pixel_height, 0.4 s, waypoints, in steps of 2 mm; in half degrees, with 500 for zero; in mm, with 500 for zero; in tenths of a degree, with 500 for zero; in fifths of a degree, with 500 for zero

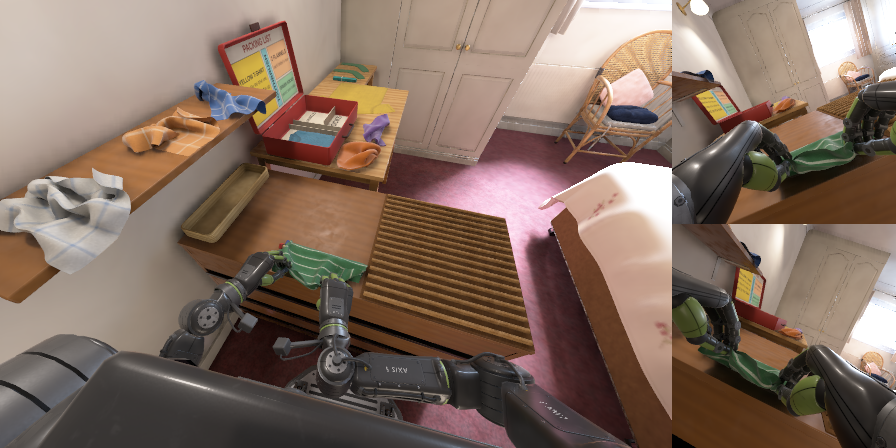R -32 571 258, -20 77 60, 21 -56 80, 0, tips 15 47 121, 21 58 126, 4 54 124, -13 51 122, -27 53 109. L -139 554 300, 47 79 39, -23 54 -81, 0, tips 14 -47 121, 21 -59 125, 4 -58 124, -12 -54 122, -27 -56 109. Base. Head 12 50. Camera 1309, 0 77 64, 100 0 0

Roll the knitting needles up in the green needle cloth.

R323286369t503518491i499483493m501497498r500500500l500500500 L284269377t503490495i499511496m500503499r500500500l500500500 B500500500 E499500
